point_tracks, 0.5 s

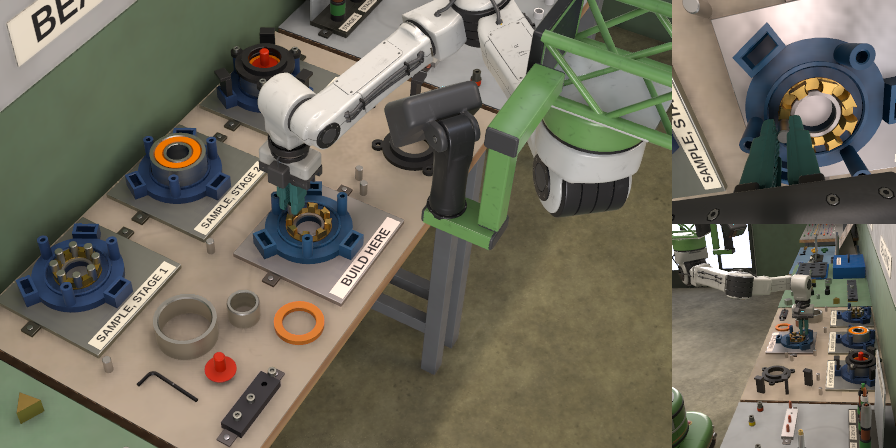R -75 -37 1822, 0 68 74, 86 38 -35, 13. Base. Camera 1364, 0 -68 -73
0: (288.9, 150.2, 1.734)
1: (283.0, 197.6, 1.828)
2: (299.1, 204.7, 1.817)
base: (0.000, 0.000, 0.000)

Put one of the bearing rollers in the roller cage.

0: (288.8, 152.1, 1.738)
1: (283.8, 199.7, 1.831)
2: (298.1, 206.1, 1.821)
